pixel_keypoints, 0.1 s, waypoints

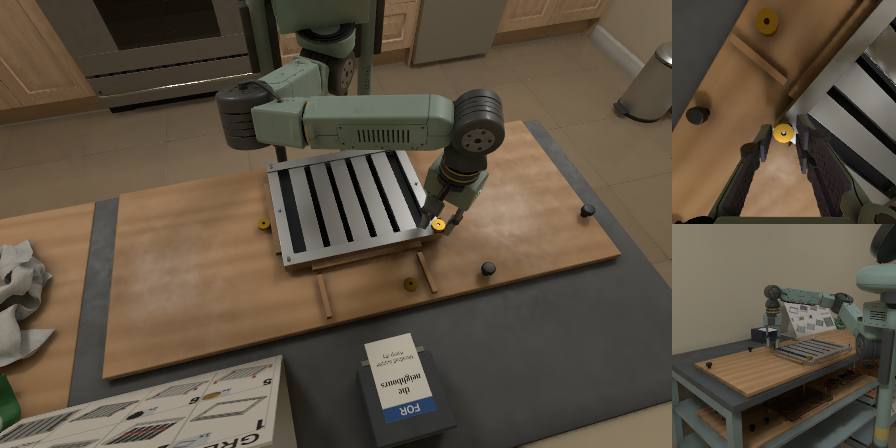R 200 -5 729, 2 55 84, -79 -50 35, 30. Base. Camera 1556, -1 -55 -84

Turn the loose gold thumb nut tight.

R617435499614494511588495488 B500500500
